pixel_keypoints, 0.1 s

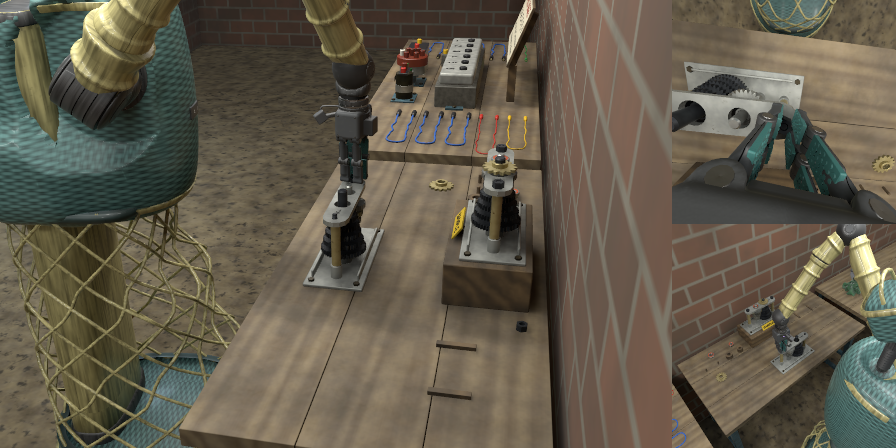R 40 -113 1626, 2 89 45, 39 -42 82, 15. Base. Camera 784, -3 -90 -44

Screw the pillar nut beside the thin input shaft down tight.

R517343500513428497521416503 B500500500
